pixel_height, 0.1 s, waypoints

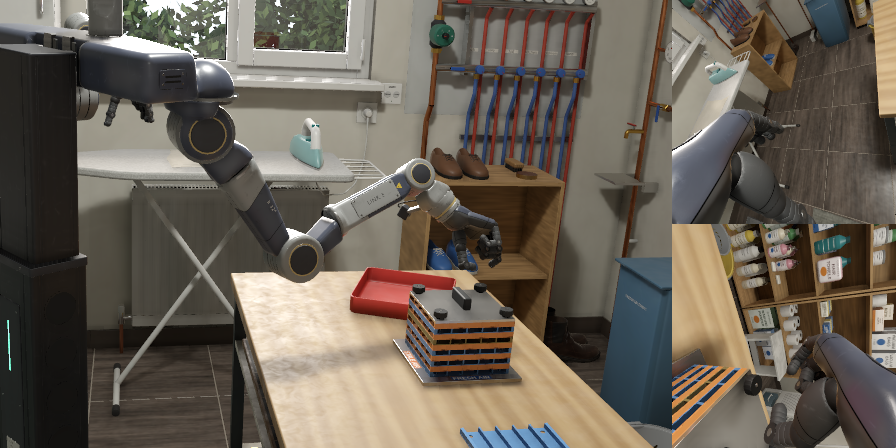R 337 573 1705, 31 81 -50, 85 0 53, 22, tips 17 21 106, 17 73 107, 6 44 74, -10 40 66, -22 39 59. L -467 382 2100, 0 100 0, -67 0 -74, 96, tips 15 12 123, 21 -106 124, 4 -106 125, -13 -107 122, -28 -104 102. Base. Camera 746, 2 28 96, 100 -6 0

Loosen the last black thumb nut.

R483270172500498500501t499500501i500501501m500500500r500501500l500500500 L128119363 B500500500
